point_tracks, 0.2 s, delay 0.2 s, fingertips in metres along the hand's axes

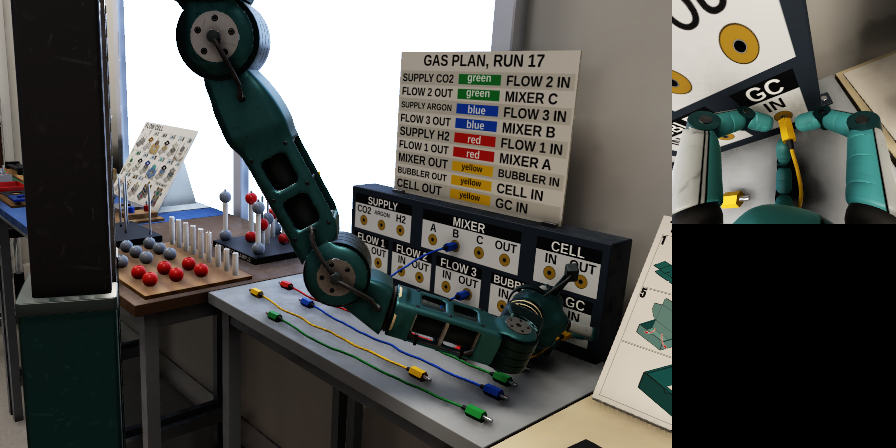R 393 183 1102, 67 32 67, 10 86 -51, 29, tips 0 -22 136, 20 11 137, -20 12 137. Base. Camera 456, 3 -97 -22
0: (532.6, 314.7, 1.022)
1: (561.7, 317.3, 1.114)
2: (569.7, 344.3, 1.089)
3 thumb: (0.000, -0.022, 0.136)
4 index: (0.020, 0.011, 0.137)
5 middle: (-0.020, 0.012, 0.137)
base: (0.000, 0.000, 0.000)

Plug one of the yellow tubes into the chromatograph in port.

0: (531.9, 318.6, 1.018)
1: (553.6, 325.7, 1.117)
2: (575.5, 342.5, 1.082)
4 index: (0.020, 0.012, 0.137)
